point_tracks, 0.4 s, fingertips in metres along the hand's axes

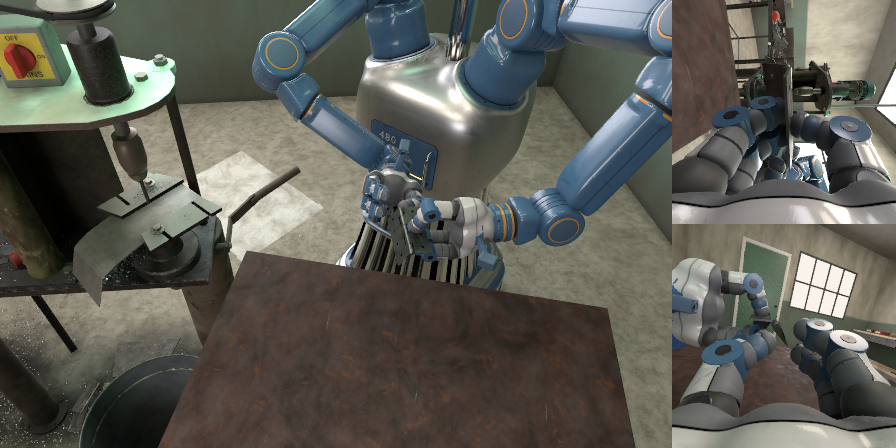R 97 -35 857, -8 39 -92, -98 -21 -1, 14, tips 0 -19 115, 15 18 117, -15 18 117. L 125 13 788, -99 11 -1, -7 -70 -71, 0, tips 0 15 107, 15 -3 109, -15 -3 109. Camera 771, 0 -71 -71
0: (390.5, 180.3, 0.967)
1: (402.3, 204.3, 0.857)
2: (382.4, 200.1, 0.857)
3 thumb: (0.000, -0.019, 0.115)
4 index: (0.015, 0.018, 0.117)
5 middle: (-0.015, 0.018, 0.117)
10: (491.2, 222.9, 0.790)
11: (415.4, 227.1, 0.781)
12: (414.8, 235.9, 0.796)
13 thumb: (0.000, 0.015, 0.107)
14 index: (0.015, -0.003, 0.109)
15 middle: (-0.015, -0.003, 0.109)

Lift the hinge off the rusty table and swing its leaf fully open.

0: (389.5, 191.8, 0.947)
1: (403.3, 218.0, 0.837)
2: (383.6, 211.8, 0.835)
3 thumb: (0.000, -0.020, 0.116)
4 index: (0.015, 0.018, 0.118)
5 middle: (-0.015, 0.018, 0.118)
10: (491.3, 222.9, 0.790)
11: (415.4, 227.0, 0.781)
12: (414.8, 235.8, 0.795)
13 thumb: (0.000, 0.008, 0.102)
14 index: (0.015, 0.006, 0.101)
15 middle: (-0.015, 0.006, 0.101)
